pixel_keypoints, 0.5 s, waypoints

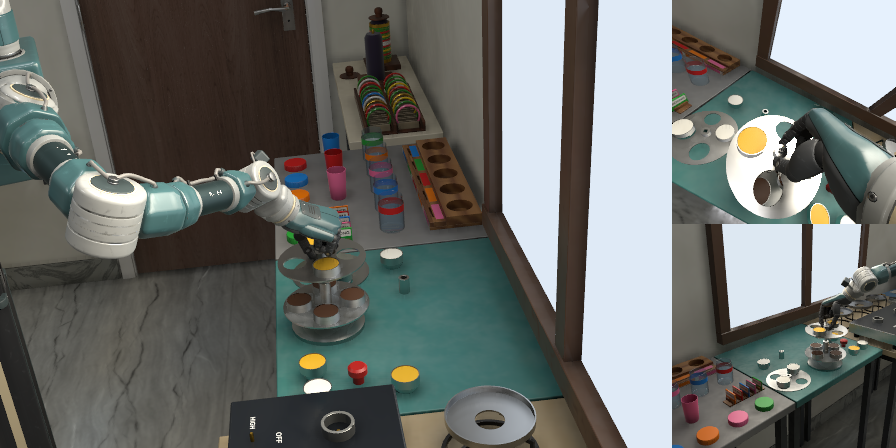R -28 50 1627, 5 70 71, 99 -15 8, 8, tips 14 31 124, 16 62 125, 7 45 62, -10 43 56, -22 42 51. Base. Camera 1745, -9 -89 -46

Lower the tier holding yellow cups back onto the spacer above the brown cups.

R482479504480549504491547503t503516495i502485494r500500500l500500500 B500500500
